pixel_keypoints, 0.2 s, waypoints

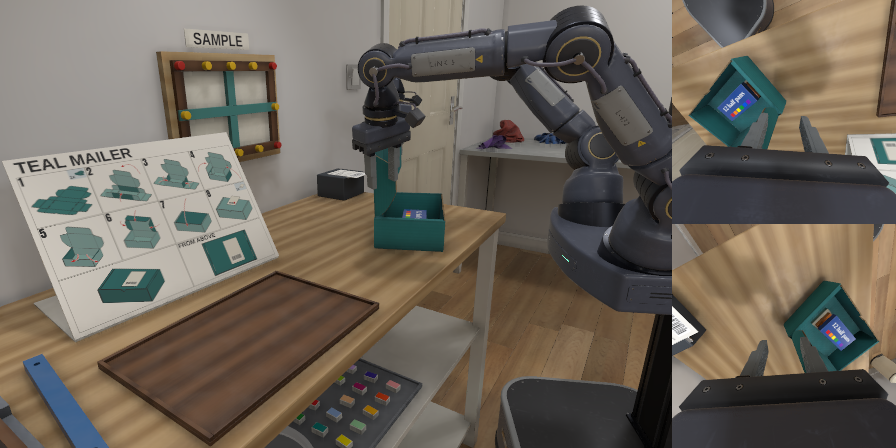R 155 -203 1228, 0 99 10, 58 8 -81, 46. L 96 -94 908, 8 86 51, -82 35 -45, 45. Base. Camera 380, -2 -95 -32

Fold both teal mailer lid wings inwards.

R554326500542393492564389493 L543348503529436517559422507 B500499501
